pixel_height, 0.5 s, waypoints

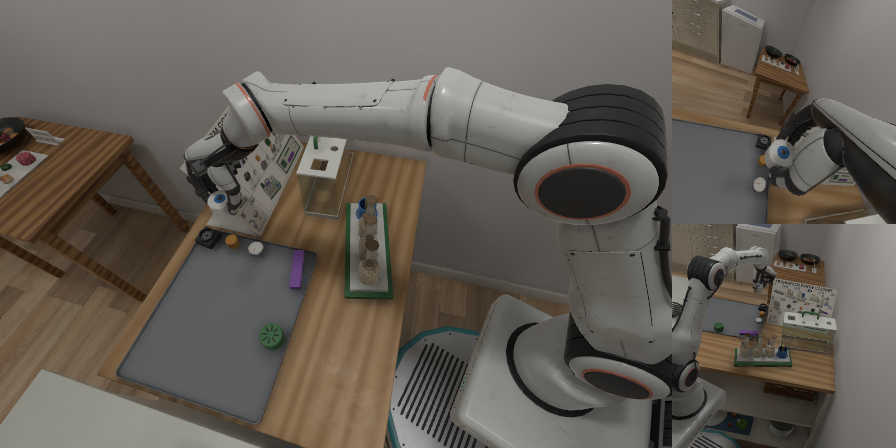R -280 523 432, -11 99 -13, -82 -1 57, 48, tips 22 31 176, 33 100 177, 8 100 178, -14 60 80, -31 59 72. Base. Camera 791, -3 82 57, 100 4 0

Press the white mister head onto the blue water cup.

R305175268500505499485t501517496i499492498m501491497r500500500l501500500 B500500500
